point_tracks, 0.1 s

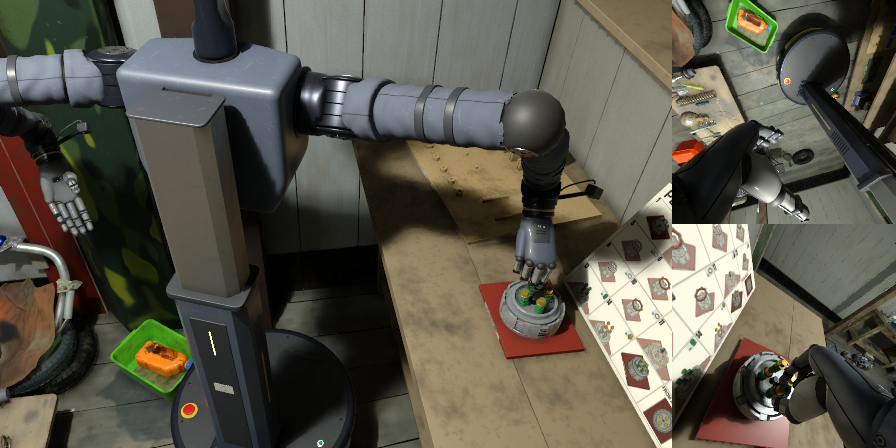R 402 113 1191, 1 72 69, -10 69 -72, 8, tips 15 30 124, 15 64 126, 6 43 74, -10 40 65, -22 40 58. L -576 -33 1333, 59 61 -52, 9 -70 -71, 96, tips 15 12 123, 21 -106 124, 4 -106 125, -13 -107 122, -28 -104 102. Base. Camera 1798, -1 -73 -69
0: (548.3, 237.1, 1.108)
1: (532.8, 273.7, 1.201)
2: (534.8, 284.3, 1.181)
3: (0.015, 0.030, 0.124)
4: (0.015, 0.064, 0.126)
5: (0.006, 0.043, 0.074)
6: (-0.010, 0.040, 0.065)
7: (-0.022, 0.040, 0.058)
10: (62.3, 178.1, 1.396)
11: (75.2, 189.5, 1.292)
12: (86.1, 226.3, 1.374)
13: (0.015, 0.012, 0.123)
14: (0.021, -0.106, 0.124)
15: (0.004, -0.106, 0.125)
16: (-0.013, -0.107, 0.122)
17: (-0.028, -0.104, 0.102)
base: (0.000, 0.000, 0.000)

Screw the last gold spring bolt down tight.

0: (548.3, 236.8, 1.107)
1: (530.5, 273.7, 1.200)
2: (536.7, 284.1, 1.180)
4: (0.015, 0.063, 0.125)
5: (0.006, 0.044, 0.073)
6: (-0.010, 0.040, 0.066)
7: (-0.022, 0.040, 0.059)
10: (62.2, 178.2, 1.395)
11: (75.1, 189.6, 1.291)
12: (86.0, 226.3, 1.374)
